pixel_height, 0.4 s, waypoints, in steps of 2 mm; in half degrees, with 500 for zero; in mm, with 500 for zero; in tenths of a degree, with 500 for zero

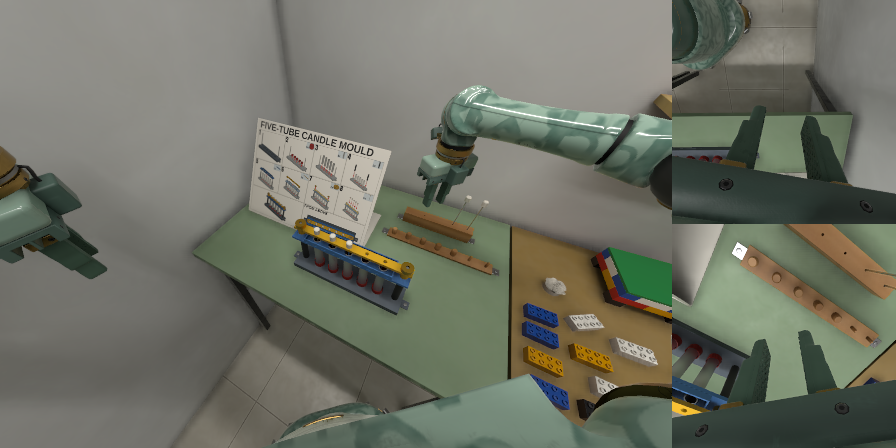R 246 376 423, 2 100 -1, 95 -2 31, 28. L -342 261 171, -1 100 0, -75 0 66, 35. Base. Camera 1379, 0 74 67, 100 0 0

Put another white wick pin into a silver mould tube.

R473187495500500501500 L086258559 B500500500
